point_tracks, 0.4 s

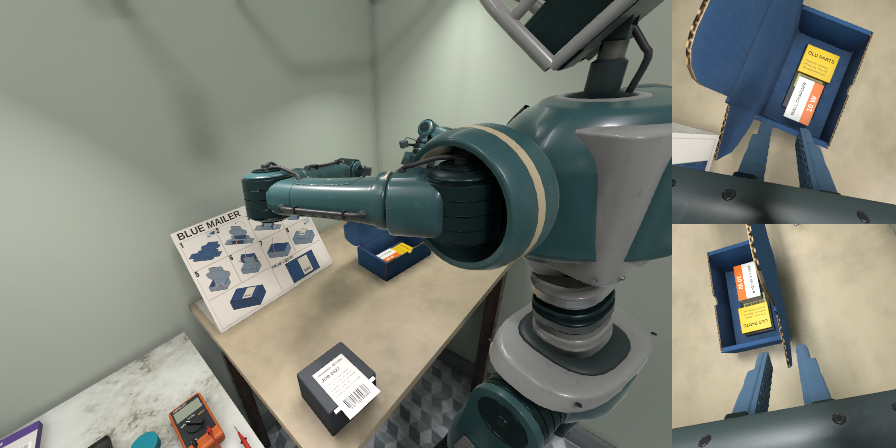R 265 -132 1086, -29 95 14, -59 -30 75, 26. L 94 -7 925, 30 62 72, 73 33 -59, 26. Base. Camera 615, -10 -88 -46
0: (419.6, 153.8, 1.068)
1: (413.6, 187.8, 1.068)
2: (403.7, 185.2, 1.103)
10: (355.6, 193.7, 0.839)
11: (371.5, 223.3, 0.911)
12: (359.7, 218.4, 0.939)
base: (0.000, 0.000, 0.000)

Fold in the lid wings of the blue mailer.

0: (419.6, 153.7, 1.068)
1: (413.6, 187.7, 1.069)
2: (403.7, 185.1, 1.103)
10: (327.9, 188.2, 0.849)
11: (351.5, 216.4, 0.912)
12: (341.9, 212.1, 0.944)
